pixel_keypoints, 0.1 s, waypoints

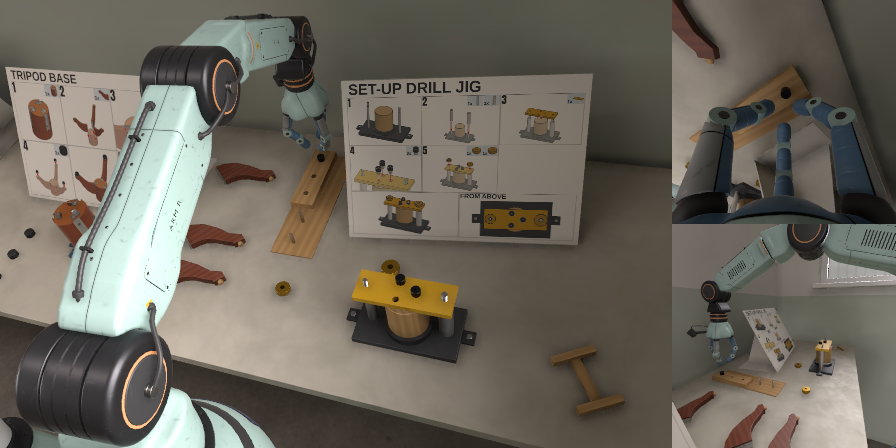R -43 -177 1253, 18 63 76, 98 -21 -6, 26, tips 0 -21 146, 18 10 147, -19 11 147. Base. Camera 904, -17 -64 -75

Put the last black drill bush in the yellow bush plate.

R469315514472383513490377513t500500500i500500500m500500500 B500500500
